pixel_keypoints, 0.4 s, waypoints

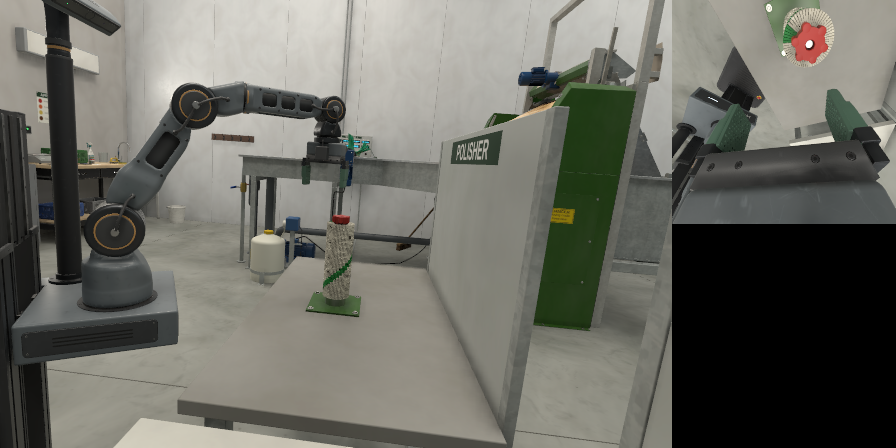R -32 -115 1031, -7 98 17, 96 11 -25, 94. Base. Camera 1184, 7 -98 -17

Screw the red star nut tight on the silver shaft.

done
